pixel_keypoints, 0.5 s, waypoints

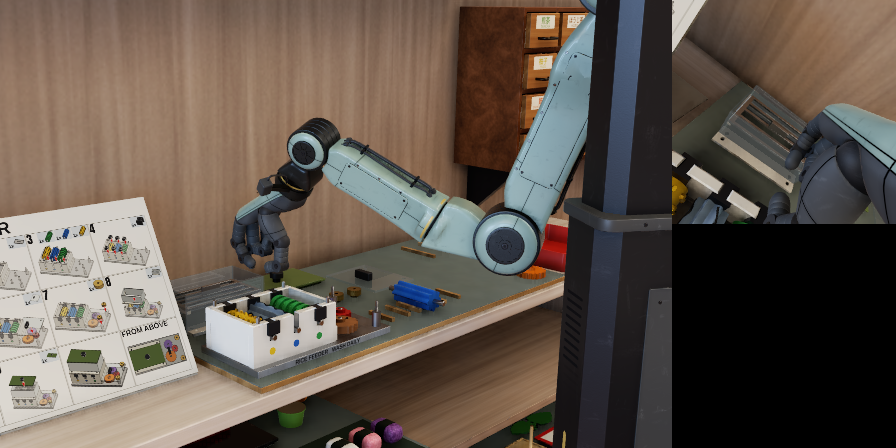R -129 82 1565, 2 98 22, -69 -14 71, 18, tips 23 31 129, 23 82 131, 8 52 90, -13 48 80. Base. Camera 579, 1 -97 -24

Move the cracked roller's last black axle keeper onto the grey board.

R411485472423591468408586472t500499500i501500499m500500500r500500499 B500500500
